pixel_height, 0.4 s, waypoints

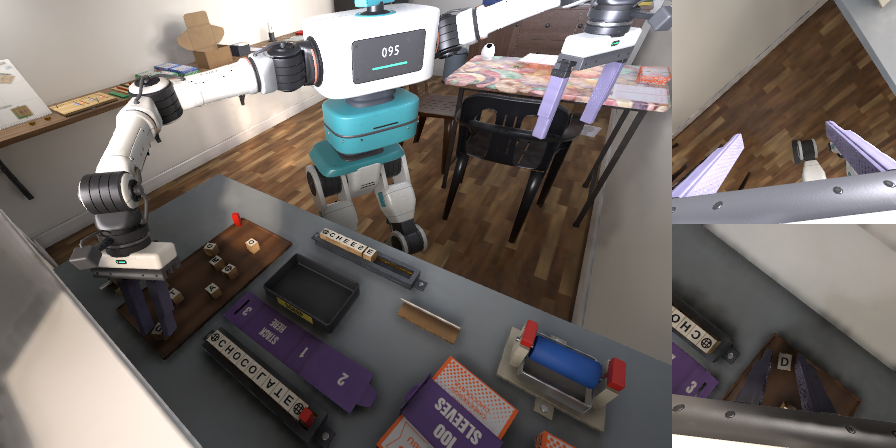R -369 486 299, -3 95 -30, -99 0 11, 36. L 460 298 619, 0 100 0, -92 0 -39, 128. Camera 526, -5 66 75, 100 8 0

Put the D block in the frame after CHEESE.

R158326036500500500476 L564123228
